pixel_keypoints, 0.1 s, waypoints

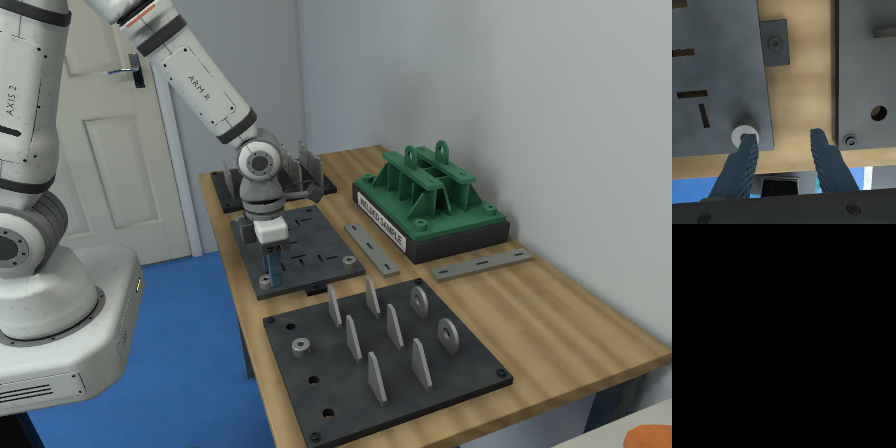R -114 86 843, 3 87 49, 35 45 -82, 43. Base. Camera 527, -3 -88 -48

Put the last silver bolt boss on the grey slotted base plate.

R440502447442579450452609446 B500500500
